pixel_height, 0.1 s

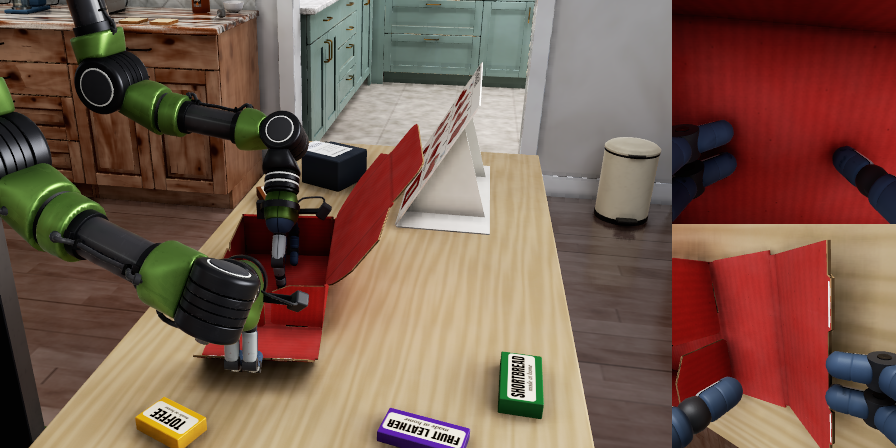R -113 534 817, 3 86 50, -5 50 -86, 50, tips 0 -34 131, 12 33 133, -12 33 133. L -90 585 1106, 1 100 0, -8 1 -100, 64, tips 0 41 141, 12 -41 142, -12 -39 142. Base. Camera 600, 0 41 91, 100 0 0

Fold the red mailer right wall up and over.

R252342053505500500507t500495507i500505506m500505506 L282269015500500500499t500500500i500500500m500499501 B500500500
